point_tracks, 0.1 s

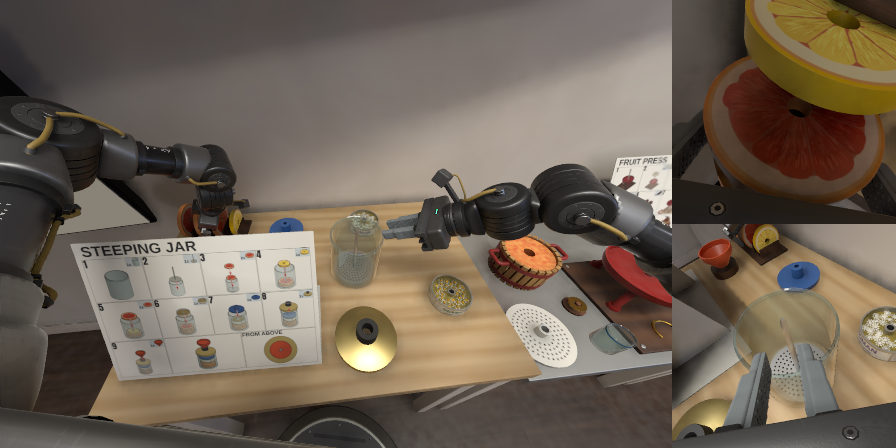R 122 11 521, -75 15 64, 41 -64 64, 24. L -405 -14 744, -51 29 81, 2 95 -33, 110. Base. Head 5 45. Camera 579, 0 -70 -71
0: (447.2, 219.3, 0.444)
1: (387.2, 234.8, 0.507)
2: (392.4, 221.7, 0.535)
10: (210.4, 205.3, 0.648)
11: (203.9, 238.4, 0.723)
12: (210.2, 199.8, 0.766)
base: (0.000, 0.000, 0.000)
head: (0.091, 0.789)

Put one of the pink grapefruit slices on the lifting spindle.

10: (210.6, 205.5, 0.648)
11: (204.2, 237.8, 0.724)
12: (210.3, 200.8, 0.765)
